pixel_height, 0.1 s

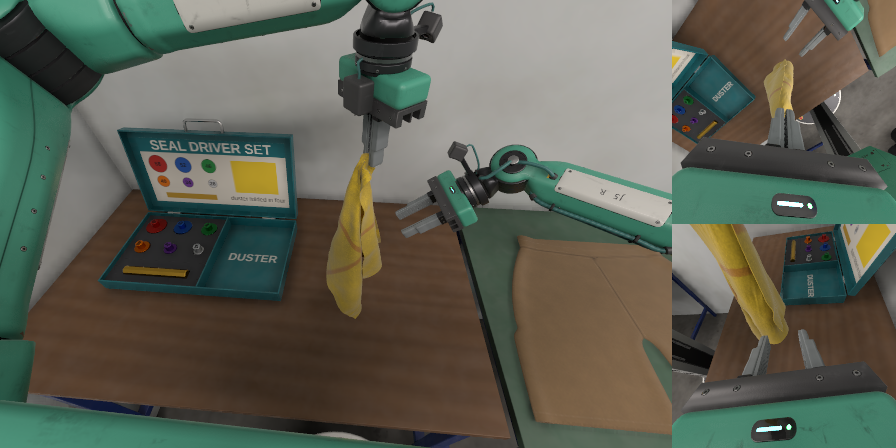R 141 431 402, -82 57 -7, -9 0 100, 40. L 53 240 356, 0 100 0, 58 -1 -81, 2. Base. Head 5 47. Camera 681, 0 74 68, 100 0 0

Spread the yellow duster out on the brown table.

R401223246500500499490 L372154441500500500498 B500500500 E501500
